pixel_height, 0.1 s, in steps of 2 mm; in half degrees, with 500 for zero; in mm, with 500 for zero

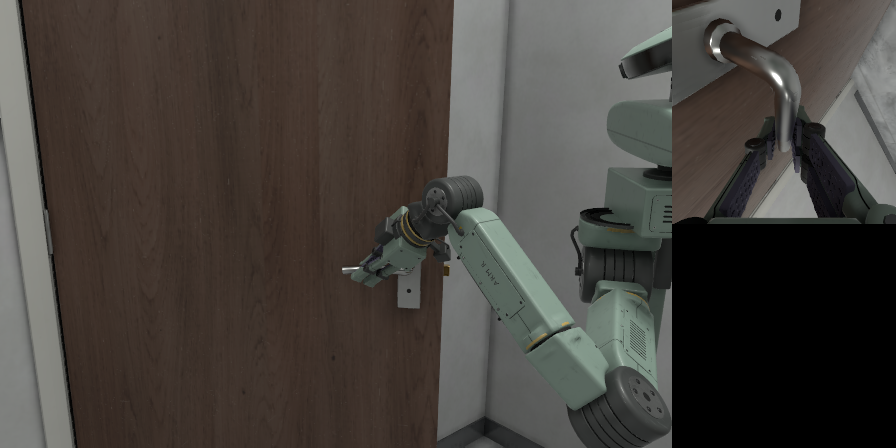R 53 362 1060, -49 65 58, -12 61 -78, 15. Camera 1380, 0 25 97, 100 1 0

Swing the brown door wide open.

R357280509500510502485
